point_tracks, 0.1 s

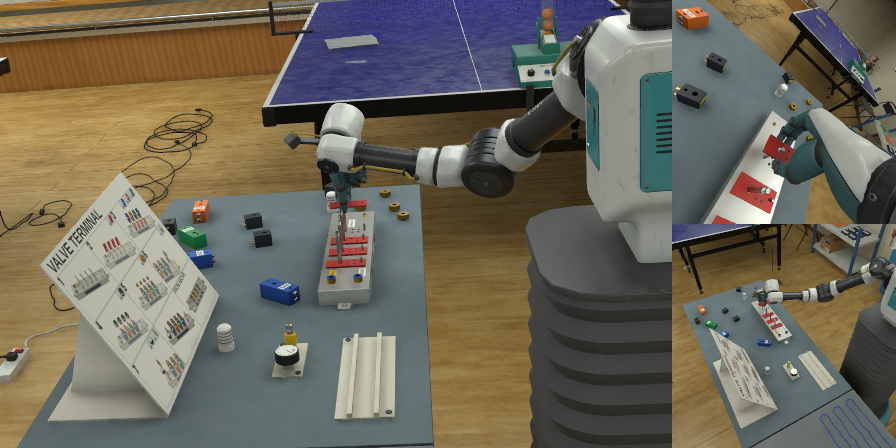R 16 -44 2035, 8 93 37, 2 -37 93, 27, tips 14 26 124, 23 68 125, 6 68 125, -10 43 56, -22 41 51. Base. Camera 795, -9 -93 -36
0: (338.0, 146.9, 1.991)
1: (342.4, 205.8, 2.013)
2: (342.7, 198.0, 2.057)
3: (0.014, 0.026, 0.124)
4: (0.023, 0.068, 0.125)
5: (0.006, 0.068, 0.125)
6: (-0.010, 0.043, 0.056)
7: (-0.022, 0.041, 0.051)
base: (0.000, 0.000, 0.000)

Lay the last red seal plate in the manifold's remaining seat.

0: (338.0, 146.9, 1.991)
1: (342.4, 204.5, 2.020)
2: (342.7, 199.2, 2.050)
3: (0.016, 0.043, 0.119)
4: (0.023, 0.060, 0.123)
5: (0.006, 0.060, 0.123)
7: (-0.021, 0.041, 0.052)
